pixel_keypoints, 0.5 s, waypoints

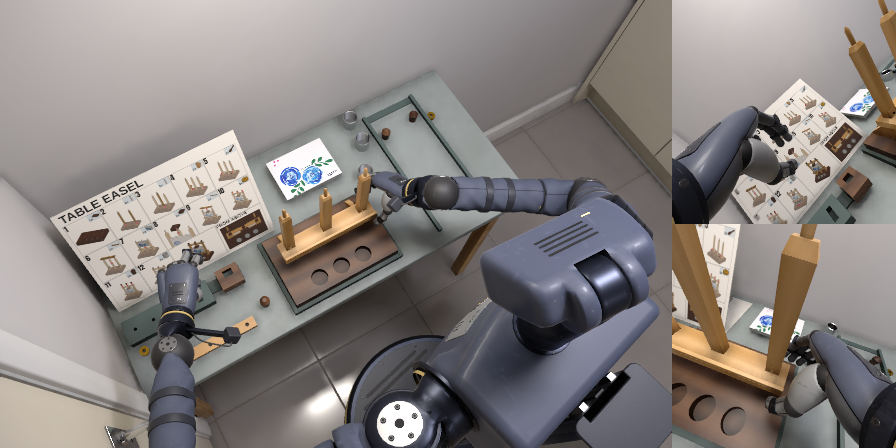R 76 -41 1405, -39 53 75, -50 -81 31, 65, tips 15 7 124, 21 86 125, 4 86 125, -12 87 122, -27 89 109. L -284 98 1216, -5 -12 99, 7 99 13, 26, tips 15 -26 124, 24 -68 125, 7 -67 126, -10 -40 66, -21 -39 60. Base. Camera 1405, 1 -39 -92

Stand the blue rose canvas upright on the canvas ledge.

R567396503554469500532423504t500493500i500508500m500508500r500508500l500506498 L348591500361589500359552500t500500500i500500500m500499500r500500500l500500500
